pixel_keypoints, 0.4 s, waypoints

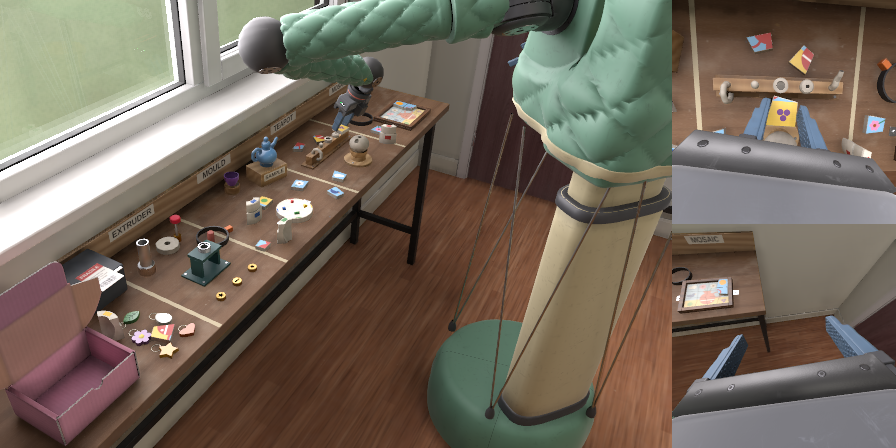R 636 -591 2112, -62 14 77, 53 -65 54, 110. L 15 -309 1886, -37 60 71, 63 -40 66, 38. Base. Camera 927, 4 -82 -57

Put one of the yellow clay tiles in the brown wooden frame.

R711226500673260500687232500 L548291555538328551529335556 B500500500
